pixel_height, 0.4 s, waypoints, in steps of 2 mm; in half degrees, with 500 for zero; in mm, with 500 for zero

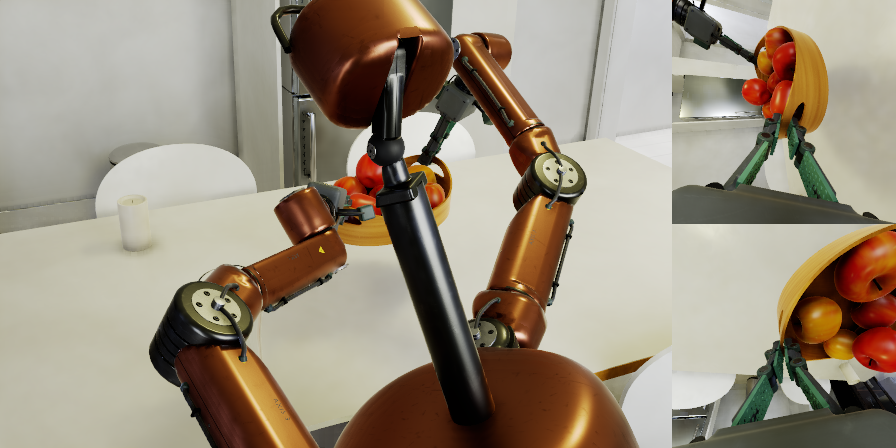R 200 631 1689, -38 90 20, -52 -3 -85, 5. L 13 638 1428, 24 36 90, -25 92 -30, 14. Camera 1618, 0 43 91, 100 0 0

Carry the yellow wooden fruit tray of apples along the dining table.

R347150507500484503496 L266205505501485500487
